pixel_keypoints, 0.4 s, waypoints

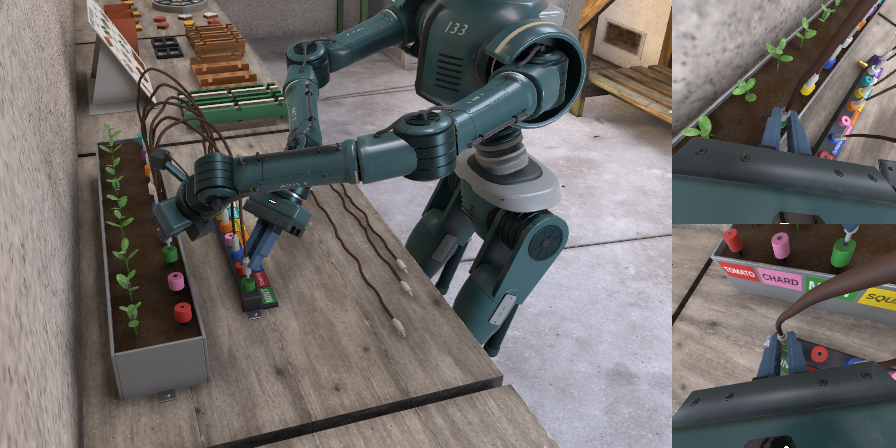R -147 63 1195, -47 88 -9, -75 -34 57, 11. L -276 13 1148, -51 37 78, 69 -37 63, 10. Base. Camera 744, 0 -86 -51

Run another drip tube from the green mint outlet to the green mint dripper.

R447473506418565508411558503 L360479506339517503330523509 B500500500
